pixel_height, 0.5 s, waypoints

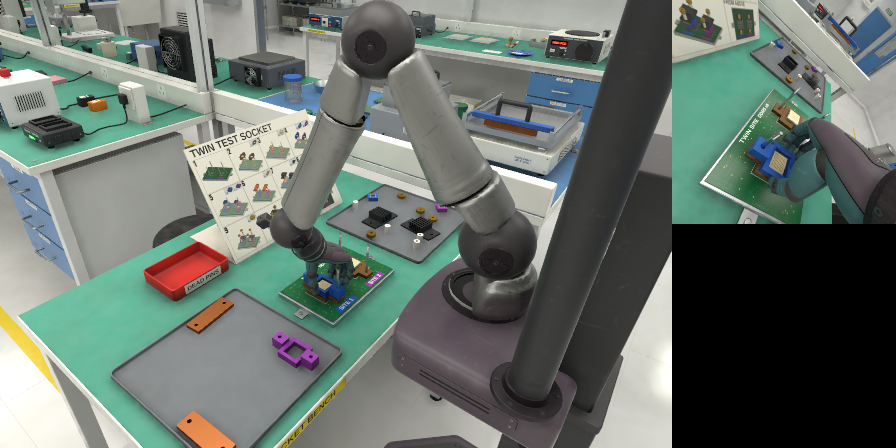R -16 638 779, 0 100 0, 62 0 79, 43, tips 15 17 124, 21 74 126, 4 75 125, -13 71 122, -28 70 109. Base. Camera 680, 1 53 85, 100 -1 0

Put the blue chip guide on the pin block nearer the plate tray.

R323278051500500500511t500492500i500508500m500508500r500510500l500511500
